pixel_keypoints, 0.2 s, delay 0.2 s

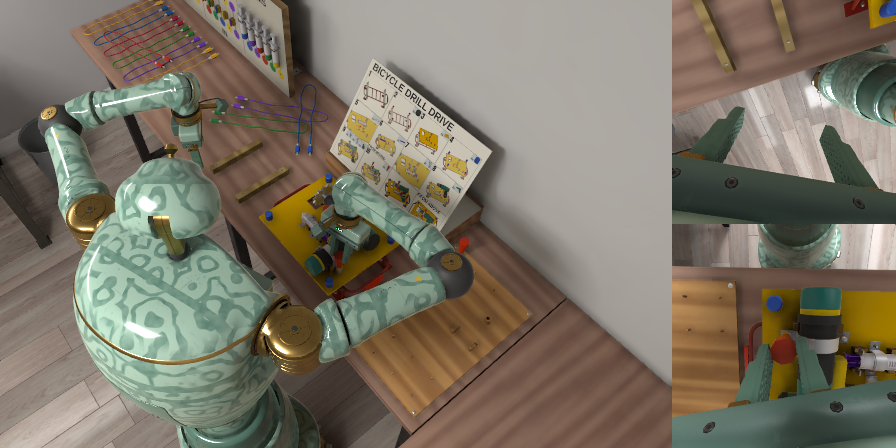R 10 73 1399, -11 69 71, -80 -49 35, 25. L -352 -188 1486, 1 56 83, 13 82 -56, 81. Base. Camera 1349, 0 -56 -83

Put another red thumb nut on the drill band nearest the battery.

R509492501509550502498538500 L353340500 B500500500
